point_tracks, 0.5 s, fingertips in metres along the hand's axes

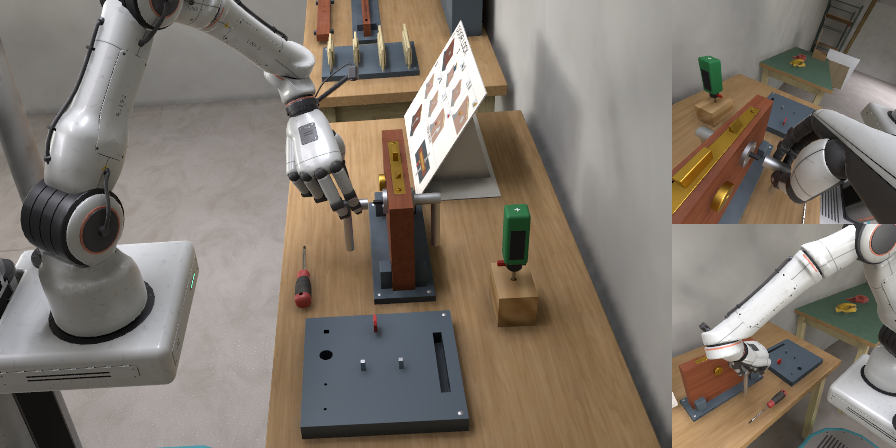R 26 -43 1563, 38 76 53, 0 57 -82, 15, tips 22 48 176, 34 85 178, 10 83 178, -14 60 80, -31 59 72. Base. Camera 1021, -8 -82 -57
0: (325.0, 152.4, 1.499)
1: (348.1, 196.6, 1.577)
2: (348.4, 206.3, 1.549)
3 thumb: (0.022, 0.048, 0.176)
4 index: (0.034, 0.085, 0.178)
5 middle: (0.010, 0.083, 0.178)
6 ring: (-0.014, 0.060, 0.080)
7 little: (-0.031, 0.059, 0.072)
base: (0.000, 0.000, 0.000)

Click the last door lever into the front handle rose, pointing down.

0: (328.9, 149.0, 1.503)
1: (351.7, 196.7, 1.572)
2: (352.0, 202.0, 1.554)
3 thumb: (0.025, 0.083, 0.161)
4 index: (0.031, 0.065, 0.170)
5 middle: (0.008, 0.063, 0.169)
6 ring: (-0.015, 0.060, 0.079)
7 little: (-0.030, 0.058, 0.073)
